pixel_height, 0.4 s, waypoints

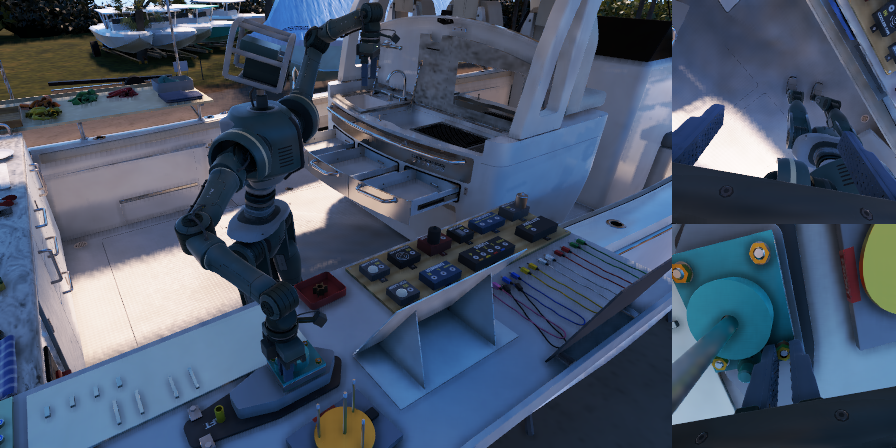R -114 774 666, 0 100 0, 56 0 -83, 12. L 115 330 1574, 0 100 0, -31 0 -95, 110. Base. Camera 865, 0 51 86, 100 0 0

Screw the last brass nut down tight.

R285372091500430500515 B500500500
